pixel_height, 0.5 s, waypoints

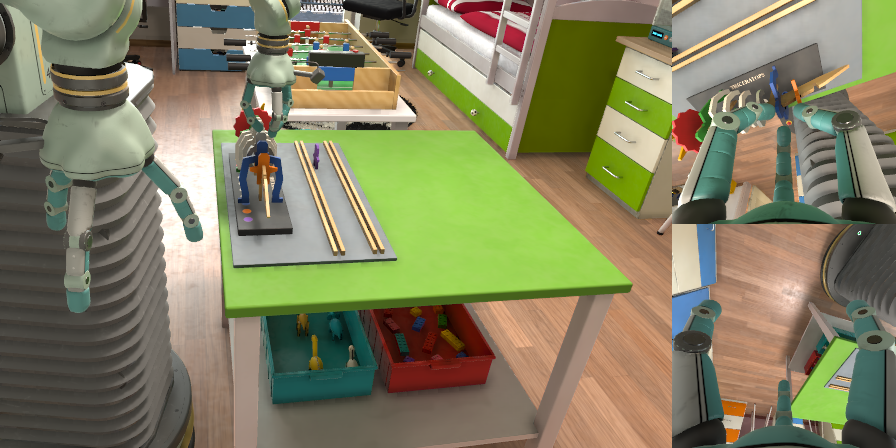R -192 333 492, 0 100 0, 2 0 100, 142, tips 0 -82 147, 71 41 147, -71 41 147. L -95 446 1119, -1 100 0, 35 0 -94, 25, tips 0 21 146, 17 -10 146, -17 -10 146. Base. Camera 650, 4 51 86, 100 -9 0

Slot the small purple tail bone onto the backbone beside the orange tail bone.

R111244318500500500500 L293110201500426500501t500500500i500500500m500500500 B500500500
